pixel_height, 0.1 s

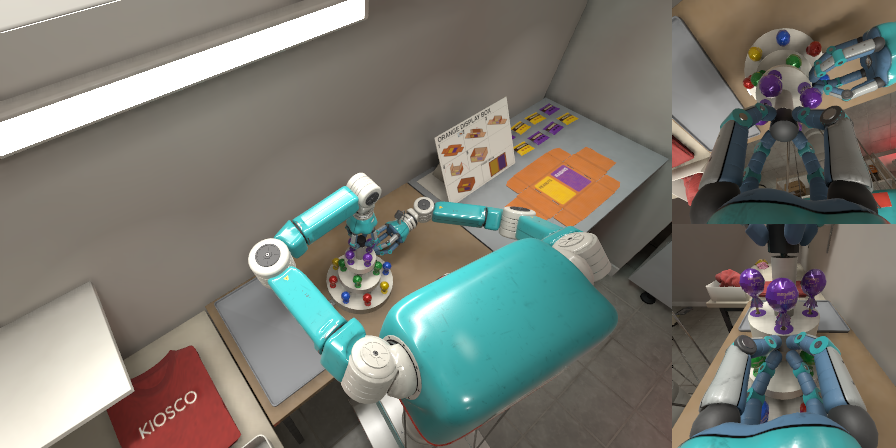R 95 998 682, -79 17 -59, -33 70 64, 12, tips 0 -13 123, 13 0 123, 0 13 123, -12 0 123. L 45 897 644, -1 100 0, 54 1 84, 29, tips 0 21 123, 21 0 124, 0 -21 124, -21 0 124. Base. Camera 1163, -3 79 62, 100 3 0

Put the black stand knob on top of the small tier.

R373248165500500500502t500498502i501500500m500500500r500500500 L360239265500468499505t500503500i503500499m500497499r496500499 B500500500
